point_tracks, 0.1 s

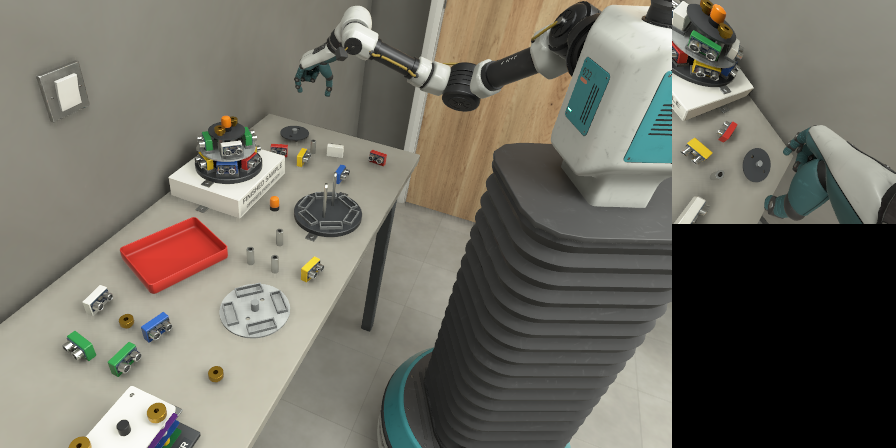R -63 -374 1357, -4 66 75, -98 -16 9, 42, tips 15 8 125, 15 85 125, 6 44 74, -10 41 66, -22 39 60. Base. Camera 737, 7 -78 -63
0: (312.9, 49.4, 1.267)
1: (323.4, 90.7, 1.354)
2: (301.8, 87.7, 1.360)
3: (0.015, 0.008, 0.125)
4: (0.015, 0.085, 0.125)
5: (0.006, 0.044, 0.074)
6: (-0.010, 0.041, 0.066)
7: (-0.022, 0.039, 0.060)
base: (0.000, 0.000, 0.000)

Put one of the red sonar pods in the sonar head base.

0: (312.8, 49.5, 1.267)
1: (323.3, 90.9, 1.354)
2: (301.7, 87.8, 1.360)
4: (0.015, 0.086, 0.125)
7: (-0.021, 0.039, 0.060)
base: (0.018, 0.030, 0.071)
